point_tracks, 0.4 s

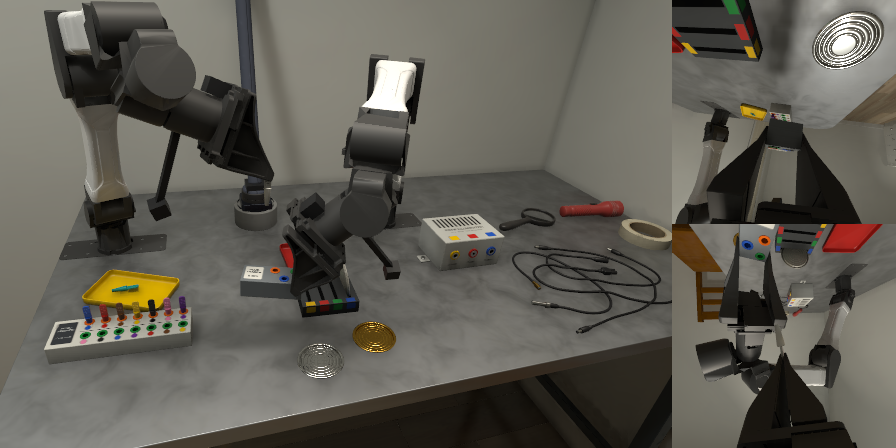R -97 -68 605, 80 22 56, -48 -33 82, 2. L -56 86 668, -77 55 31, 2 50 -86, 40. Camera 515, 6 -87 -48
0: (176.4, 145.4, 0.538)
1: (266.8, 175.5, 0.596)
2: (261.3, 171.8, 0.614)
10: (361.1, 237.0, 0.631)
11: (297.0, 292.8, 0.642)
12: (299.2, 268.5, 0.693)

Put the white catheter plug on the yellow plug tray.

0: (172.9, 151.1, 0.542)
1: (262.0, 183.3, 0.601)
2: (257.3, 179.4, 0.617)
10: (357.0, 237.8, 0.627)
11: (294.3, 294.7, 0.638)
12: (295.0, 274.7, 0.681)
